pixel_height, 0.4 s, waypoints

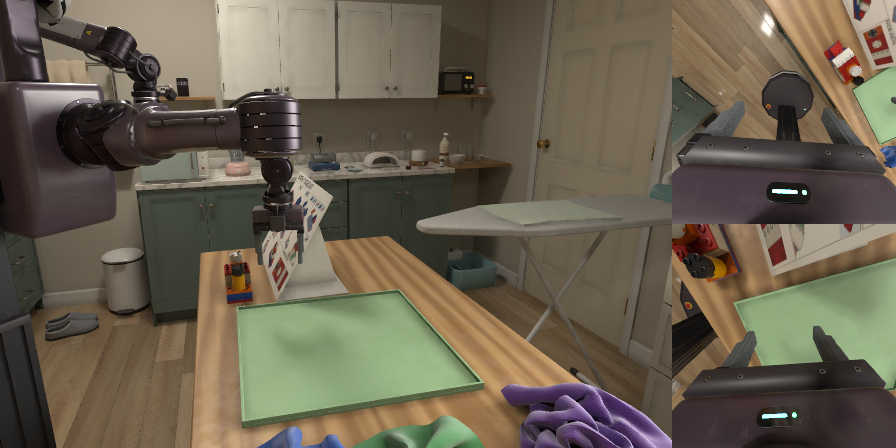R -132 353 986, 0 100 1, 100 0 7, 80. L -488 128 1209, 0 100 0, 87 0 -49, 110. Base. Camera 497, 0 27 96, 100 1 0

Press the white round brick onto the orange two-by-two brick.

R285259144499500500500 L152150370500500500500 B500500500
